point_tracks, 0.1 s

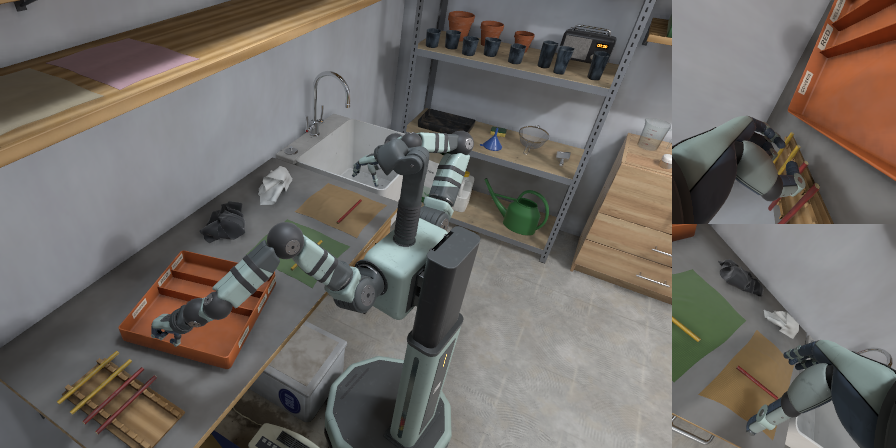R 107 -165 1714, -4 78 62, -77 -42 48, 81, tips 13 -10 103, 18 89 104, 3 90 105, -11 90 102. L -465 318 1284, -25 83 50, 86 43 -27, 13, tips 14 -22 91, 14 -58 92, 6 -37 63, -8 -34 55. Base. Camera 2039, 3 -78 -62
0: (367.0, 149.0, 1.640)
1: (375.5, 183.2, 1.690)
2: (353.4, 172.9, 1.738)
3: (0.013, -0.010, 0.103)
4: (0.018, 0.089, 0.104)
5: (0.003, 0.090, 0.105)
6: (-0.011, 0.090, 0.102)
10: (168.7, 307.0, 1.224)
11: (170.0, 342.2, 1.280)
12: (160.7, 336.3, 1.288)
13: (0.014, -0.022, 0.091)
14: (0.014, -0.058, 0.092)
15: (0.006, -0.037, 0.063)
16: (-0.008, -0.034, 0.055)
base: (0.000, 0.000, 0.000)

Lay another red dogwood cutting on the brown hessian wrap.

0: (367.2, 149.0, 1.639)
1: (375.6, 183.2, 1.689)
2: (353.6, 172.9, 1.738)
10: (156.3, 322.3, 1.198)
11: (157.4, 357.8, 1.252)
12: (148.2, 351.5, 1.261)
13: (0.014, -0.021, 0.091)
